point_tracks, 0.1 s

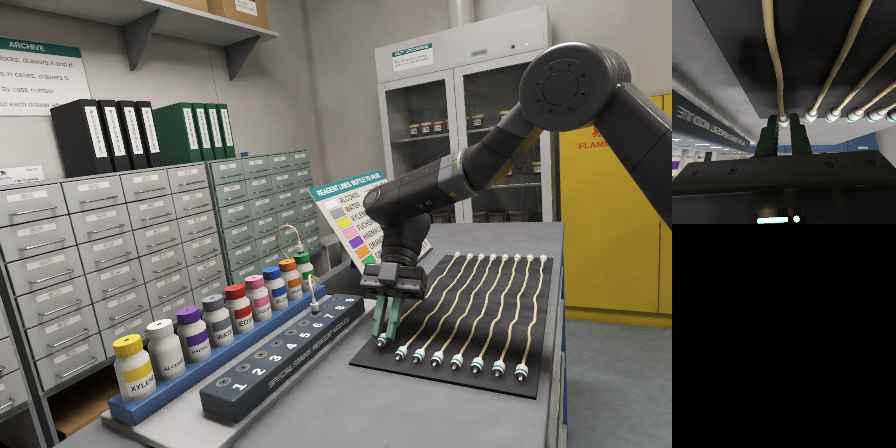R 83 187 687, -25 85 -47, 89 2 -45, 14. Base. Camera 356, -13 -97 -19
0: (395.6, 268.7, 0.743)
1: (373.8, 330.0, 0.695)
2: (392.2, 332.8, 0.680)
base: (0.000, 0.000, 0.000)

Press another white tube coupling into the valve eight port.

0: (392.2, 258.5, 0.733)
1: (375.6, 322.4, 0.690)
2: (387.1, 324.3, 0.683)
